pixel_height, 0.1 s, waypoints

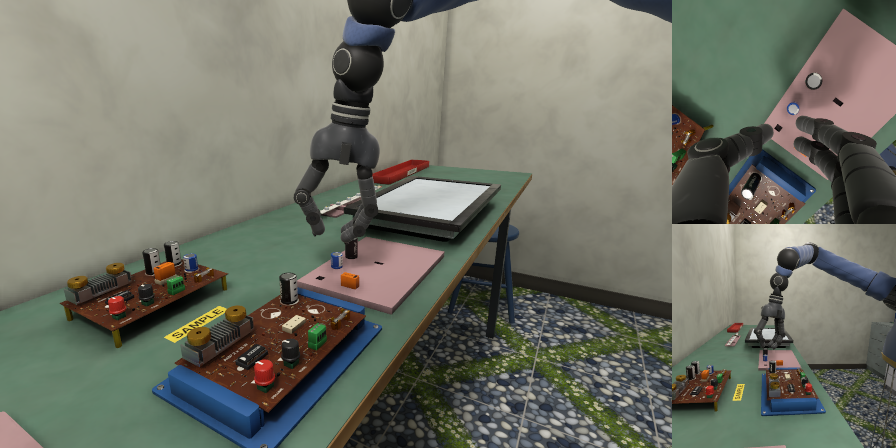R -7 214 646, -15 99 6, 99 15 -1, 27, tips 0 -25 176, 15 25 178, -15 24 178. Camera 311, 0 31 95, 100 1 0

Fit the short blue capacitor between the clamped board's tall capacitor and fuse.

R333229082495495484501t500499499i500499499m500500500
